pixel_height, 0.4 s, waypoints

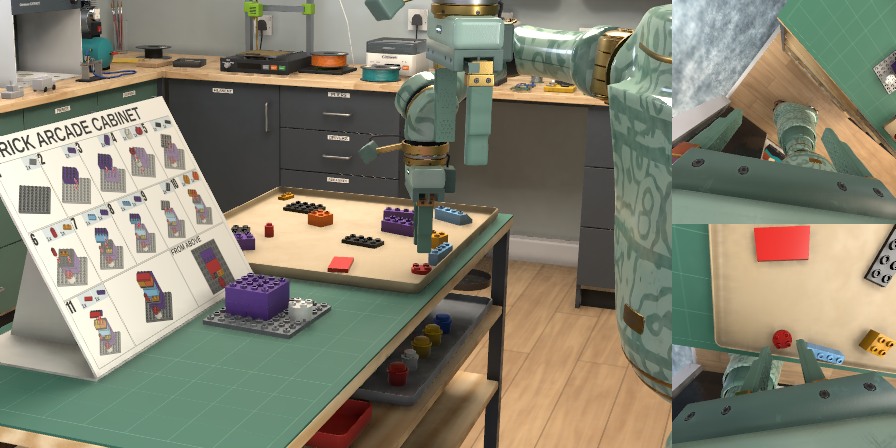R 135 447 1628, 0 100 0, -4 0 100, 35. L 122 193 1072, 0 100 0, -15 0 99, 110. Base. Camera 499, 0 25 97, 100 -1 0

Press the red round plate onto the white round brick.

R421243047500500500500 L458139306 B500500500
